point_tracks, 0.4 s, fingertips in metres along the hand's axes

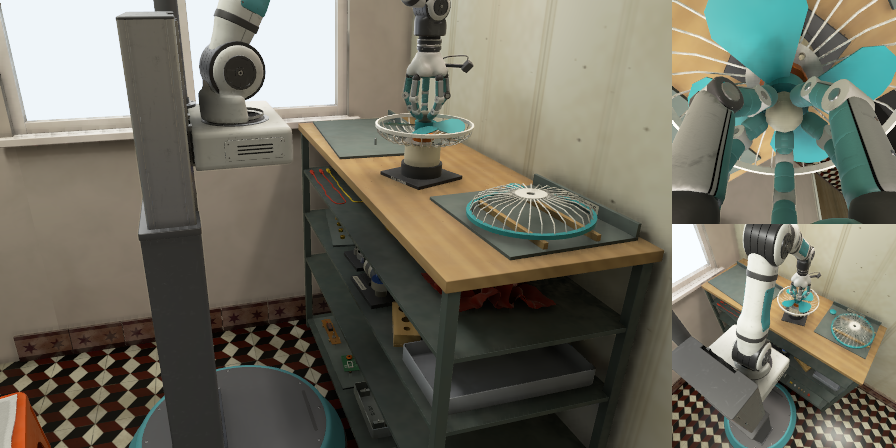R 228 -287 1386, 0 92 39, -98 8 -18, 30, tips 0 -23 147, 21 -7 148, 14 19 148, -13 19 148, -22 -7 148. Base. Camera 1359, 0 -92 -40
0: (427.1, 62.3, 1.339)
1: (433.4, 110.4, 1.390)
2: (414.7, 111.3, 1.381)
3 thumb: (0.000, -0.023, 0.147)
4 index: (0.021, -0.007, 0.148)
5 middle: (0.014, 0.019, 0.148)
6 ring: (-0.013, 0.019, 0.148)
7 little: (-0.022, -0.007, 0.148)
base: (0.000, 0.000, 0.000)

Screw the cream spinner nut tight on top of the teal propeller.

0: (427.0, 62.7, 1.339)
1: (429.9, 111.9, 1.379)
2: (417.9, 110.7, 1.393)
3 thumb: (0.000, -0.009, 0.139)
4 index: (0.000, 0.001, 0.134)
5 middle: (0.000, 0.001, 0.134)
6 ring: (0.000, 0.000, 0.134)
7 little: (-0.001, -0.001, 0.135)
